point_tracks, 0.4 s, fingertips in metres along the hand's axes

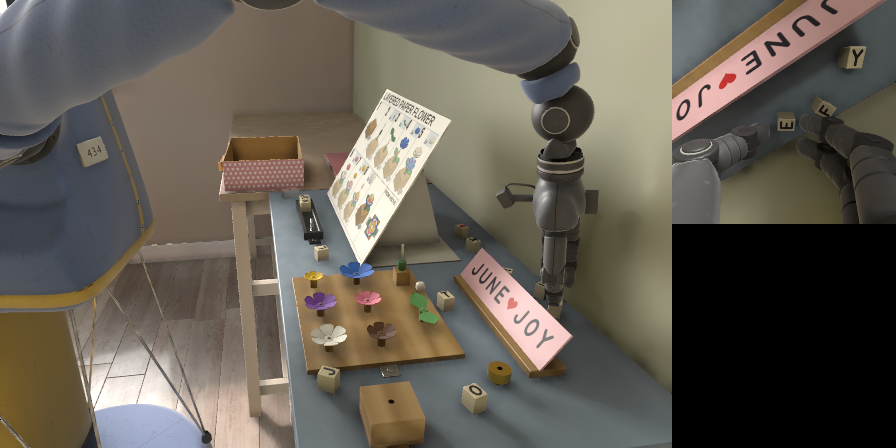R 342 90 769, 15 90 40, 45 -42 79, 32, tips 0 -28 177, 15 27 178, -15 26 178. Camera 1235, 0 -93 -38
0: (557.7, 210.6, 0.721)
1: (553.7, 290.2, 0.748)
2: (556.9, 272.8, 0.789)
3 thumb: (0.000, -0.028, 0.177)
4 index: (0.015, 0.027, 0.178)
5 middle: (-0.015, 0.026, 0.178)

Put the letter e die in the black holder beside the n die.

0: (556.7, 224.4, 0.732)
1: (552.7, 302.3, 0.759)
2: (556.1, 284.5, 0.800)
